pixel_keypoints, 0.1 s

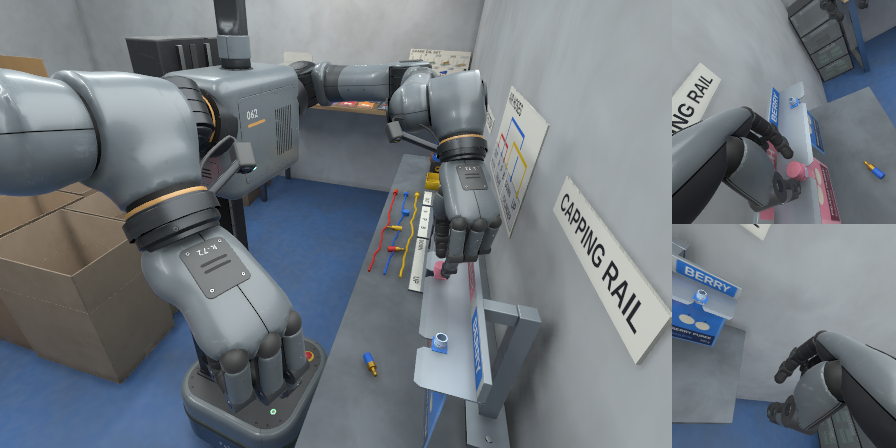R -67 130 298, -4 86 51, 74 37 -56, 13, tips 17 26 123, 25 67 125, 6 44 75, -13 40 67. L 159 49 490, -2 85 52, -10 -52 85, 13, tips 17 -25 123, 25 -67 125, 6 -43 71, -13 -40 63. Base. Camera 1358, 3 -86 -51

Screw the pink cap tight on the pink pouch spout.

R410558499409704503436744495t500500500i500501500m500500500r500500500 L628434501600539500619561502t500500500i500500500m500499503r500500503 B500500500
